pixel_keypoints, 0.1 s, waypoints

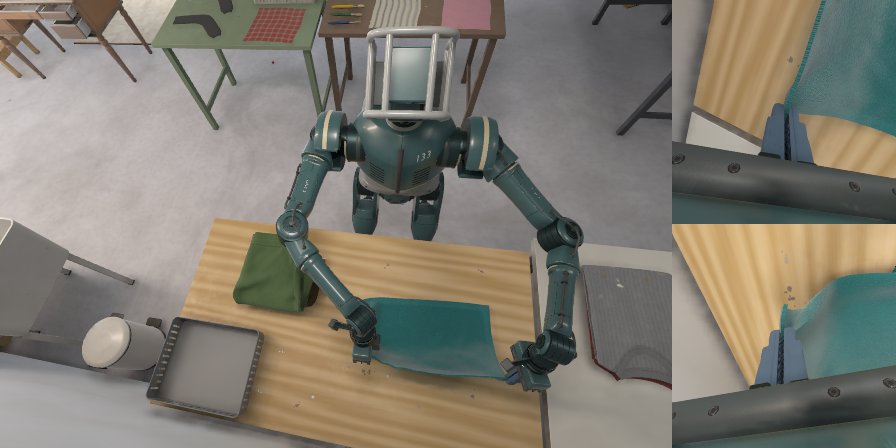R 86 385 994, 10 69 72, 17 -72 67, 3. L 477 422 920, -11 68 73, 4 -73 68, 3. Base. Camera 2035, -11 -43 -90

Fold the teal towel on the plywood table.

R526650487528683491529677485 L699686488674709486676718491 B500500500
